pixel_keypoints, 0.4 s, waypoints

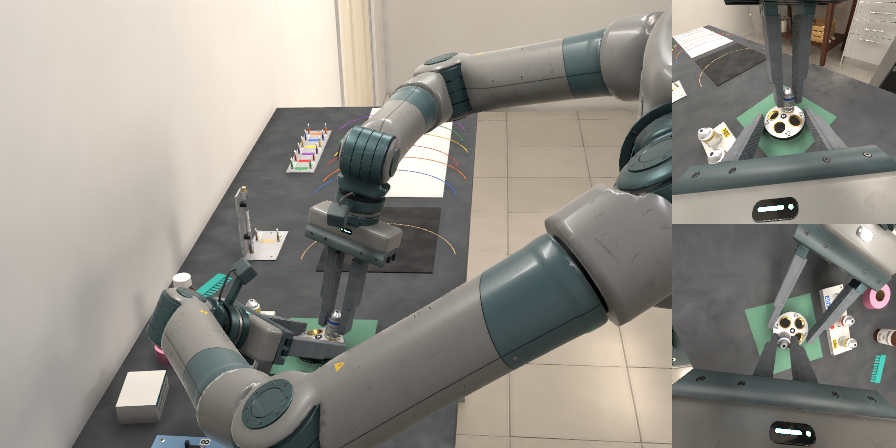R 0 142 1400, -18 91 37, -84 -34 42, 22. L -28 170 1401, 66 18 73, 68 29 -68, 75. Base. Camera 1650, -7 -89 -45

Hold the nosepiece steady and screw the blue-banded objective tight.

R513532500498650494500633506 L422659500501688501461654498 B500500500
